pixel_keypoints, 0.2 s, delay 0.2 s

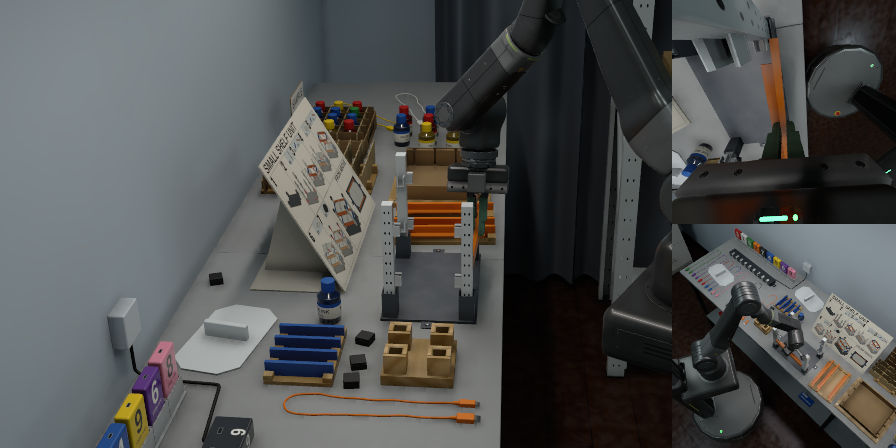R 266 9 1870, 0 97 23, 98 5 -21, 7. Base. Camera 936, -5 -91 -42

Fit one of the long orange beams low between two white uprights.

R634416502627509501638509503
